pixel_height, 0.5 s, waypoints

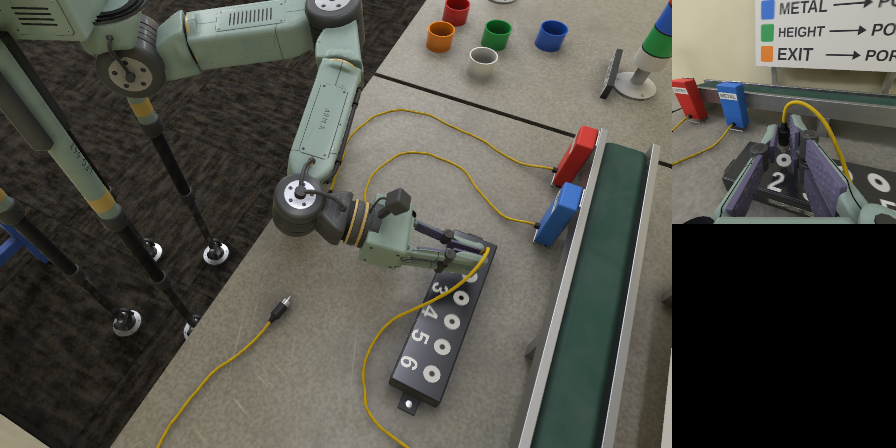R 176 549 311, 96 21 -20, -21 -1 -98, 14. Camera 634, -1 83 55, 100 1 0

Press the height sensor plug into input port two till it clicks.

R465262067499500499486
